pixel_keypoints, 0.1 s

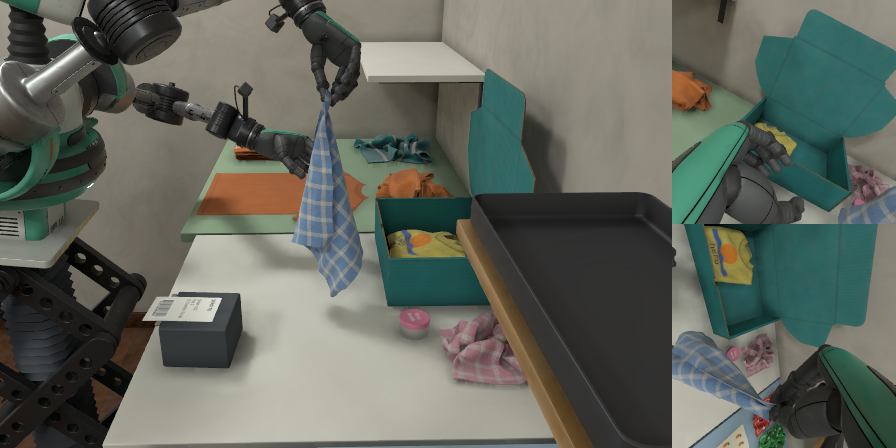R -8 -216 1060, -6 94 -33, 89 20 41, 0, tips 15 37 125, 21 51 126, 5 50 126, -13 47 122, -28 48 109. L -51 -109 1278, 51 73 -45, -81 23 -54, 36, tips 15 -21 124, 21 -72 125, 4 -72 125, -12 -73 122, -27 -75 109. Base. Camera 1418, 0 -92 -40

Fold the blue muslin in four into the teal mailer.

R498218500t506542477i497475488m500488493r500500500l500501500 L447360500462422498487415501t500501500i500500500m500500500r500500500l500501499 B500500500
